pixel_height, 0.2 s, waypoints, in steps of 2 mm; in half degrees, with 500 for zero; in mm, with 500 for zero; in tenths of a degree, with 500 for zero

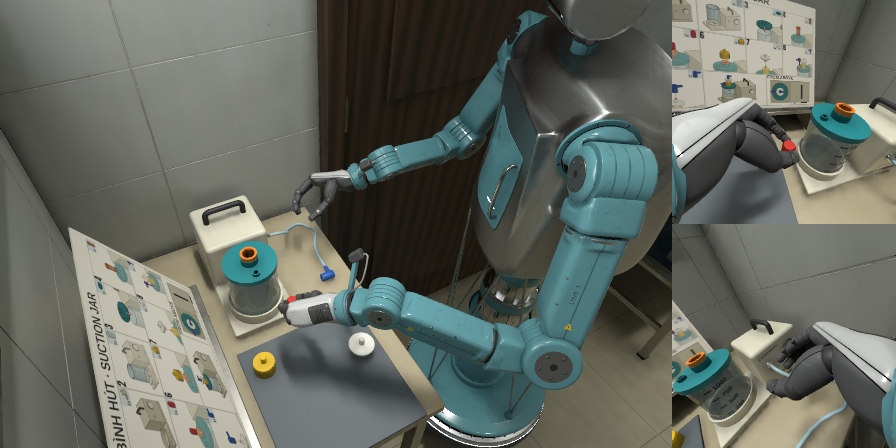R -66 767 815, -52 50 -69, -80 0 60, 30, tips 15 24 124, 21 70 125, 4 70 126. L -81 776 563, -38 64 67, 87 0 50, 7, tips 15 -31 124, 15 -61 126, 7 -44 64. Base. Camera 1687, 1 70 71, 100 -1 0

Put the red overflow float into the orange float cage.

R304211460500500500501t500500500i500500500m500500500 L282279478500500500493t501489497i501511497m500500499 B500500500
